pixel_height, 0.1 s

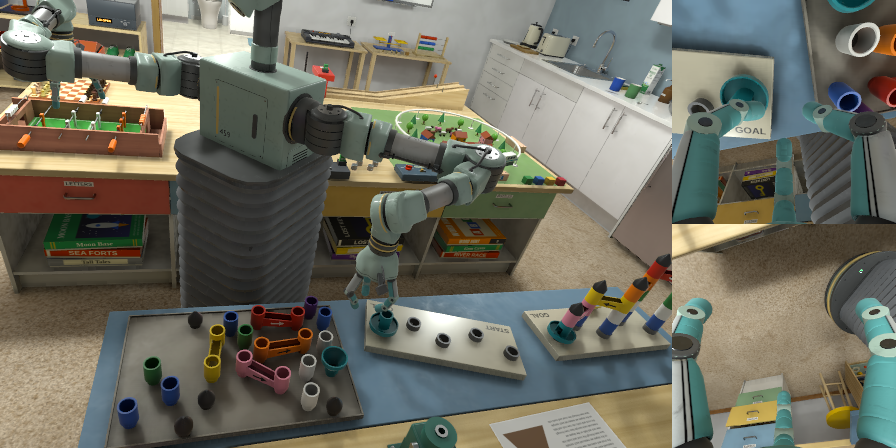R -709 529 1276, 0 100 0, 86 0 -51, 142, tips 0 -82 147, 71 41 147, -71 41 147. L 188 663 708, 0 100 0, -87 0 -50, 44, tips 0 29 146, 26 -15 146, -26 -15 147. Base. Camera 777, 10 55 83, 98 -17 0

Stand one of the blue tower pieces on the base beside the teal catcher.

R070094248500500500500 L338299103500490500501t500500500i501500499m499500499 B500500500
